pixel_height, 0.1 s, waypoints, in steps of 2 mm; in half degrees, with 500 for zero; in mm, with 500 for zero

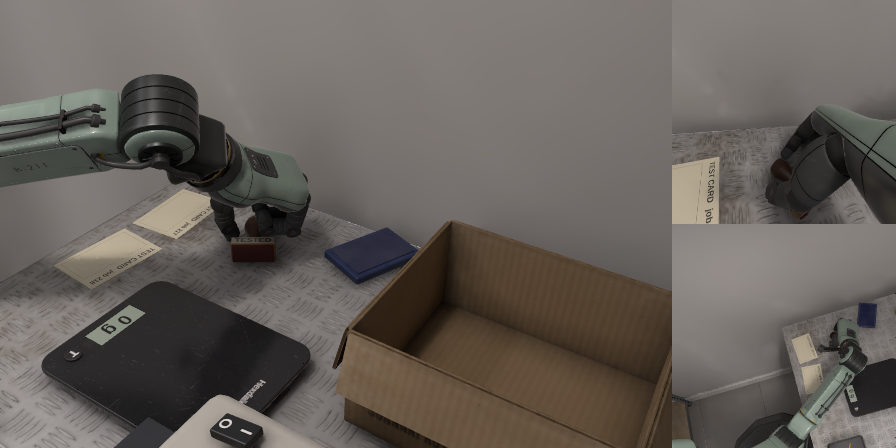R -91 481 741, -17 93 34, 91 1 41, 25, tips 20 25 149, 20 87 150, 8 52 89, -13 48 80. Camera 1352, 1 54 84, 100 -2 0

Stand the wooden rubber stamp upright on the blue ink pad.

R255223436492502498500t500501500i500499500m500500500r500500499
